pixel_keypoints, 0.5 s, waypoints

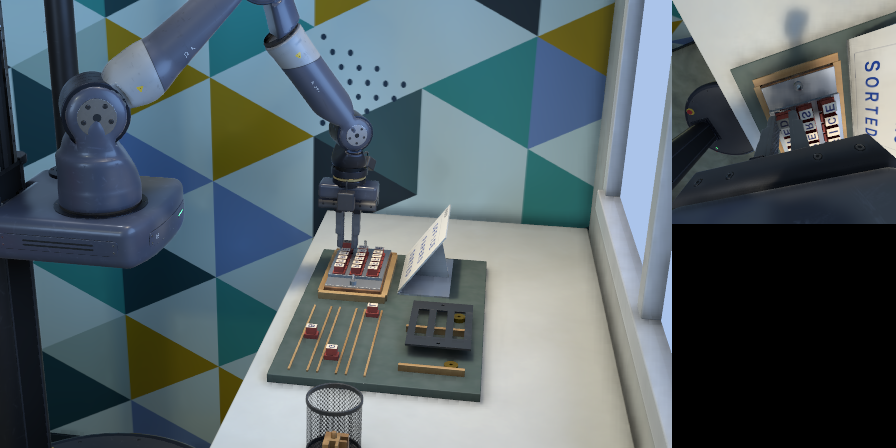R 23 33 1921, -2 93 36, 99 8 -14, 16. Base. Camera 785, 2 -93 -36

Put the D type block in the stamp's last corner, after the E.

R512442502502528501518530502 B500500500
